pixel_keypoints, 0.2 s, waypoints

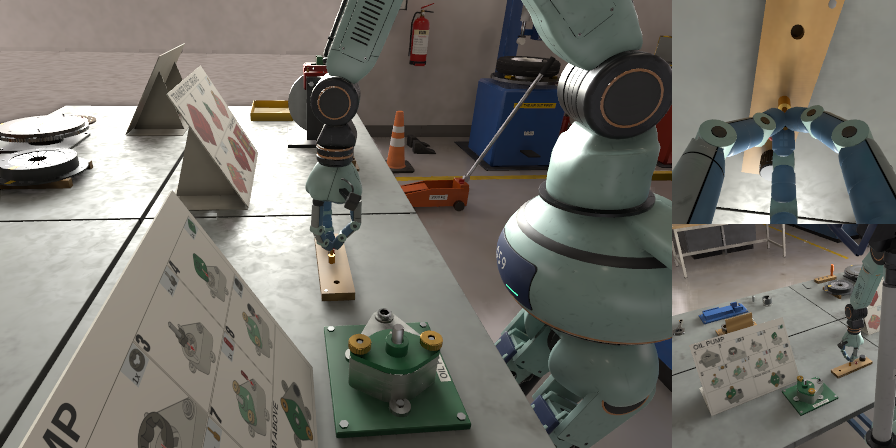R -6 30 822, -3 89 45, -98 -11 17, 0, tips 0 -7 147, 7 4 147, -8 4 147. Base. Camera 456, 2 -89 -45

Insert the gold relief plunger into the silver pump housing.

R498418485501514487492513486t500509496i489493493m511494493 B500500500
